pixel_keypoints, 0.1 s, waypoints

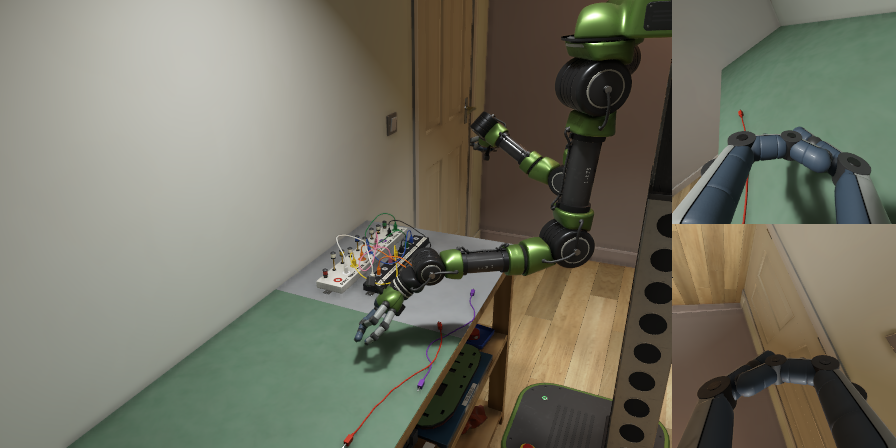R 569 -297 2064, -11 16 98, -98 -21 -7, 0, tips 0 -18 146, 12 -22 97, -12 20 146. L 64 271 1259, -61 68 -41, -38 21 90, 0, tips 0 17 145, 12 21 97, -12 -20 146. Base. Camera 1624, -7 -92 -39

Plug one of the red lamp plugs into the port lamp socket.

R653372500645388500638385500t500500500i500501499m500501500 L550640435522703431526704431t500500500i500500501m500501500 B500500500
